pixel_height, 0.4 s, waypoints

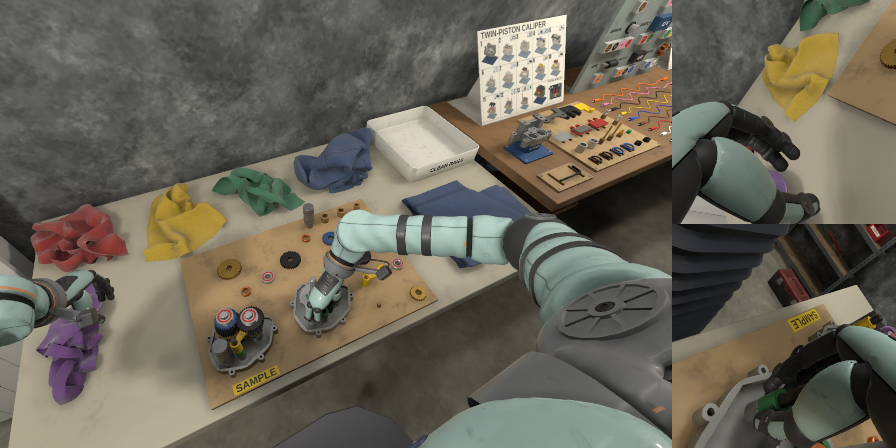R -15 641 314, 0 100 0, -72 0 -70, 14, tips 13 24 105, 20 50 105, 5 51 105. L -400 528 269, 0 100 0, 23 0 -97, 30, tips 13 -18 105, 20 -60 106, 6 -60 105. Base. Camera 688, 1 75 66, 100 -1 0

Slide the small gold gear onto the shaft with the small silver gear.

R323313047500500500508t500497500i500506500m500505500 L101306160500500500501t500500500i500500500m500500500 B500500500
